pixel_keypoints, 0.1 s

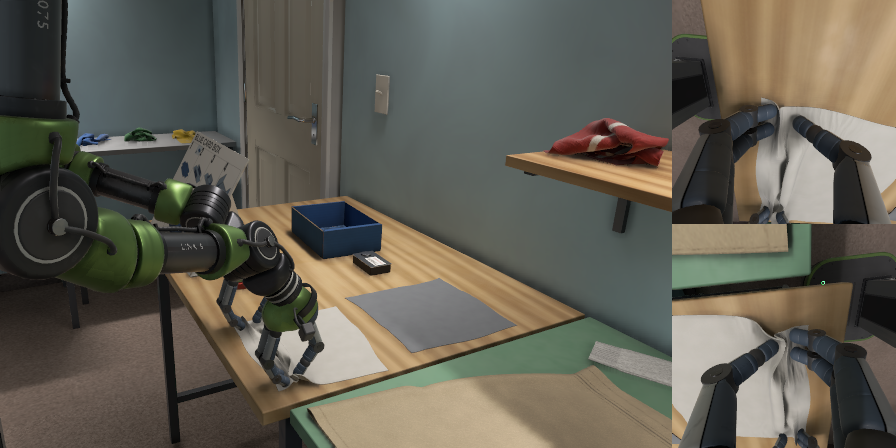R -74 242 921, -3 95 32, -88 13 -46, 11, tips 0 -14 143, 12 14 145, -12 14 145. L -169 182 1091, -3 95 32, 88 -13 46, 18, tips 0 18 144, 12 -16 145, -12 -18 145. Base. Camera 537, 3 -95 -32

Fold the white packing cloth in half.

R454623501463717502444726499t500499501i500501500m500502501 L410554501426636504397646496t500510502i500489502m500491502 B500500500
